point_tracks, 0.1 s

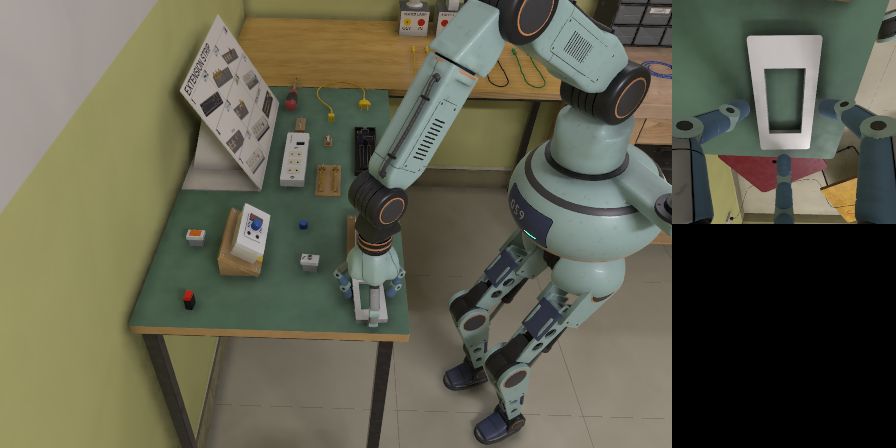R 65 148 1051, -1 75 66, 88 32 -35, 79, tips 0 -48 146, 42 24 147, -41 24 146. Base. Camera 1628, 2 -75 -66
0: (372.4, 255.8, 0.972)
1: (345.8, 291.2, 1.068)
2: (393.0, 310.3, 1.034)
3: (0.000, -0.048, 0.146)
4: (0.042, 0.024, 0.147)
5: (-0.041, 0.024, 0.146)
base: (0.000, 0.000, 0.000)

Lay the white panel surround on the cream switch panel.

0: (372.3, 257.8, 0.975)
1: (345.7, 292.9, 1.072)
2: (392.8, 312.0, 1.037)
4: (0.041, 0.024, 0.146)
